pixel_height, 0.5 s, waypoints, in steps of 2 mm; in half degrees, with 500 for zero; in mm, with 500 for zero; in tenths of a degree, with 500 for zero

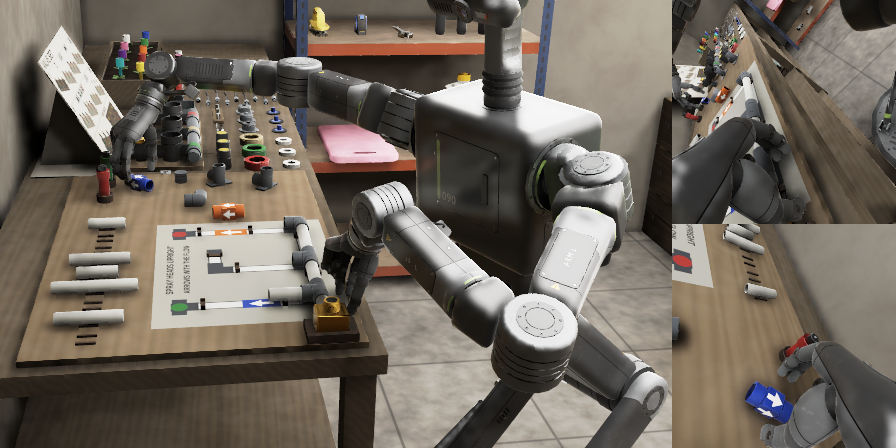R -409 655 1860, 0 100 0, -56 0 -83, 60, tips 15 9 125, 24 84 126, 6 84 125, -10 40 66, -21 39 60. L 37 677 1326, -21 98 -3, 15 0 -99, 52, tips 15 -13 124, 24 -80 126, 6 -80 125, -10 -40 66, -22 -39 59. Base. Camera 1571, 1 38 92, 100 -2 0

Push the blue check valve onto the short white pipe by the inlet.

R138180445500501500463t500519500i500482500m500483500r500500500l500500500 L348296447500500500499t500500501i500500500m500500500r500499499l500500500 B500500500
